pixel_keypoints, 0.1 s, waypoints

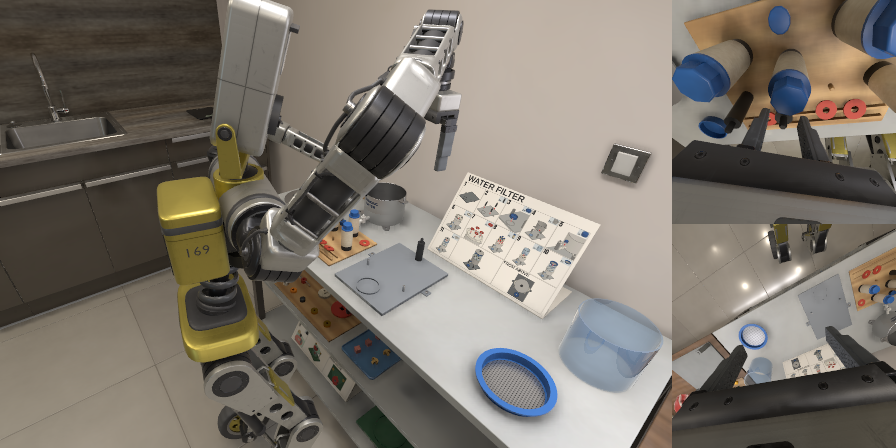R 165 -138 712, -3 85 53, -40 -49 77, 110. L -54 -40 1358, -28 85 45, 24 52 -82, 40. Base. Camera 767, 3 -85 -53

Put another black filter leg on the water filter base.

R594296501 L493447510486497509483485509 B500500500
